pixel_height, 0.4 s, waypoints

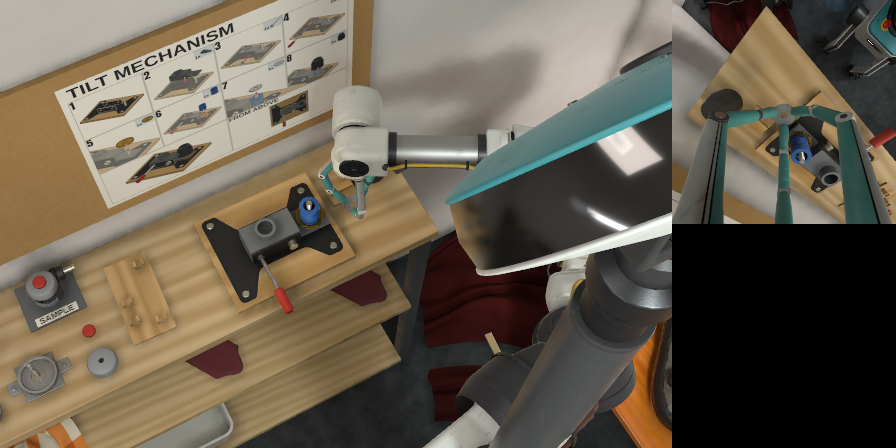R 30 1531 837, -1 100 0, -73 0 -68, 24, tips 0 -18 199, 16 9 199, -16 9 199. Base. Camera 1610, 0 89 46, 100 0 0

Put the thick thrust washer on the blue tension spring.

R311193120500500500485t500505498i492496498m508496497 B500500500
